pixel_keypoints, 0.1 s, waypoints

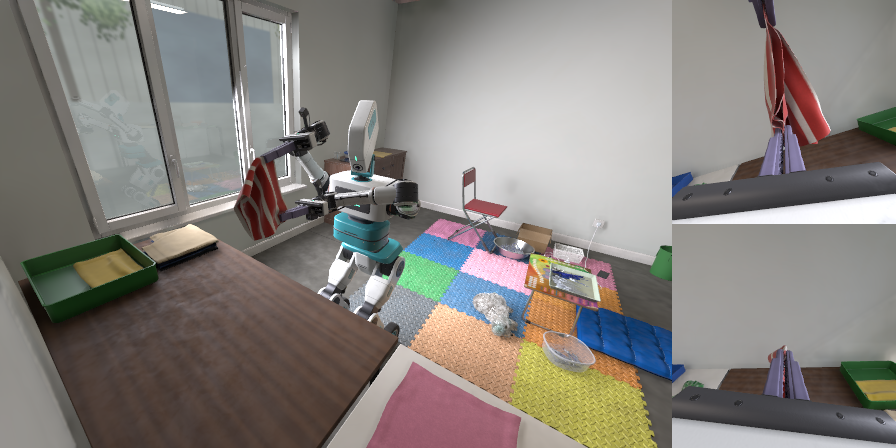R -214 -203 862, -60 52 -61, -76 -14 63, 4. L -183 -23 941, -65 27 -71, -76 -15 63, 4. Base. Camera 1478, 3 -91 -41

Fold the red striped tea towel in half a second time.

R454388518431413524426416534 L480479501452496517457497507 B501500500
